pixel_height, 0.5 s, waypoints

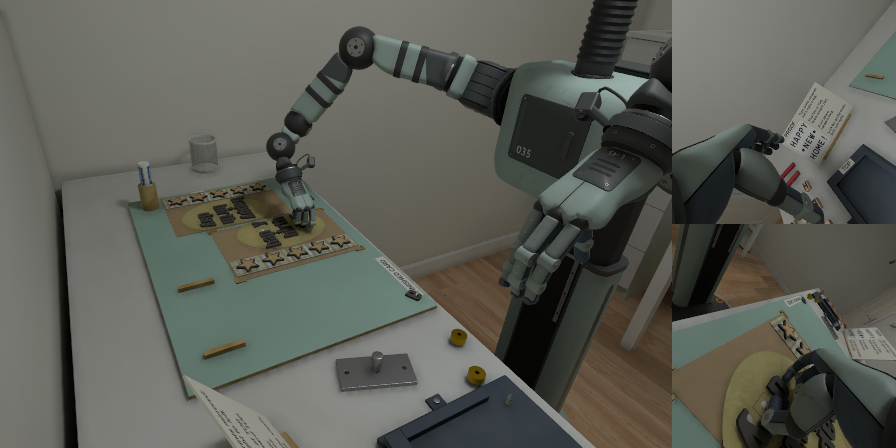R -53 571 959, 0 100 0, 52 0 -86, 13, tips 14 21 90, 15 56 91, 5 37 53, -9 36 47. L 211 237 344, 0 100 0, 87 0 49, 81, tips 13 10 103, 18 -89 104, 3 -89 105, -11 -90 102. Base. Camera 584, 2 50 86, 100 -5 0

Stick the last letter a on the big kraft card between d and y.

R303223020500500500502t500499500i499503500m500499509r500498508 L548265347 B500500500
